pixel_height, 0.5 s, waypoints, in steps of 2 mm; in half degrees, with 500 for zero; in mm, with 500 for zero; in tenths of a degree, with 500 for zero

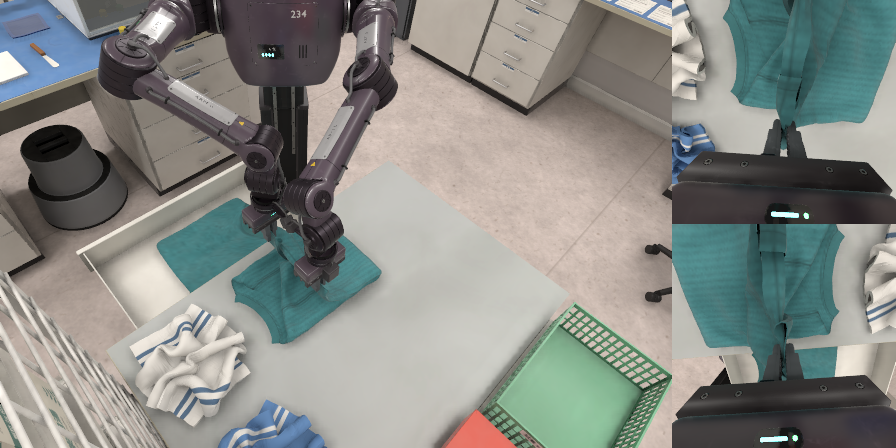R -106 878 636, 1 100 0, -73 1 -68, 6. L 20 880 502, 0 100 0, 73 0 68, 7. Base. Camera 1816, 5 79 61, 100 -7 0

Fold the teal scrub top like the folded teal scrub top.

R280230469500492501501 L332275468500500500499 B511504464
